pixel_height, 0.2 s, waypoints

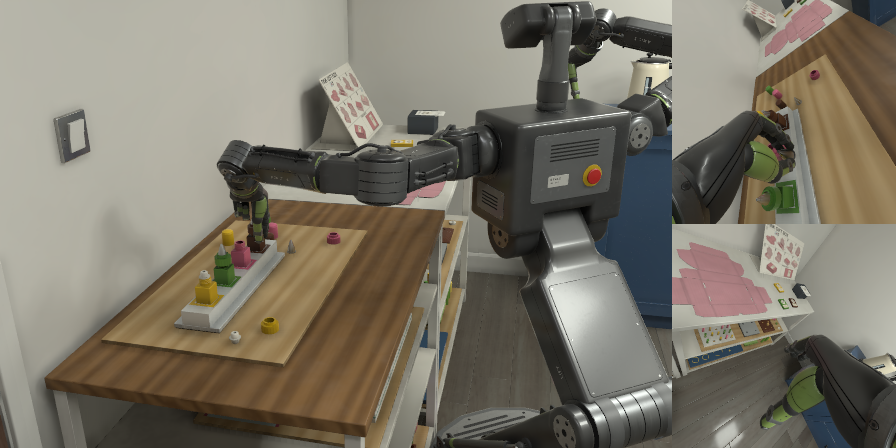R 613 394 1925, 0 100 0, -34 0 94, 96, tips 15 -12 123, 21 106 124, 4 106 125, -13 107 122, -28 104 102. L -180 564 1394, 0 100 2, -1 2 -100, 10, tips 15 -33 124, 24 -57 125, 6 -58 125, -10 -43 56, -22 -42 51. Base. Camera 707, -1 36 93, 100 3 0

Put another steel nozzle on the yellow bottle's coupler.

R562095314500500500500 L239235157499494501490t500489497i499506498m500506497r500500500l500500500 B500500500
